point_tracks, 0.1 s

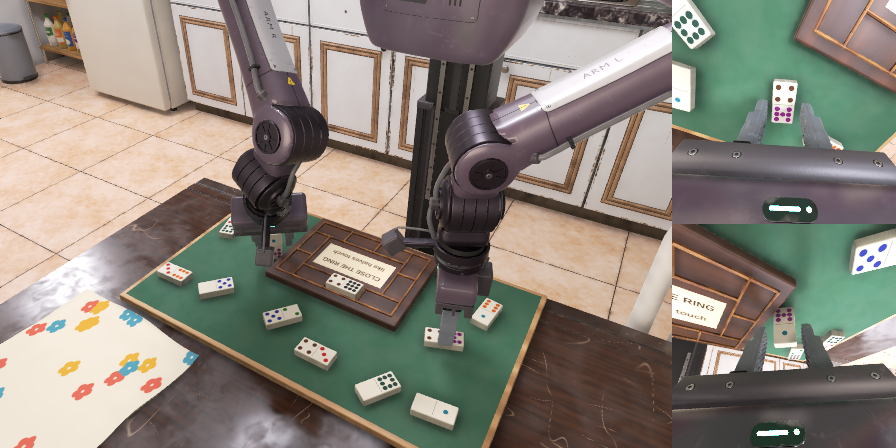R -105 25 864, -5 41 91, -99 6 -9, 39. L 158 144 734, 0 81 59, 19 -57 80, 37. Base. Camera 1354, 0 -81 -58
0: (267.9, 206.5, 0.755)
1: (290.1, 236.7, 0.866)
2: (254.9, 239.1, 0.861)
10: (457.5, 259.4, 0.664)
11: (445.9, 309.7, 0.757)
12: (445.0, 339.0, 0.711)
base: (0.000, 0.000, 0.000)

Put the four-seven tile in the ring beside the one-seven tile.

0: (268.2, 210.1, 0.764)
1: (290.1, 239.6, 0.876)
2: (255.3, 242.0, 0.870)
10: (455.8, 265.4, 0.669)
11: (444.9, 314.5, 0.762)
12: (444.3, 343.9, 0.717)
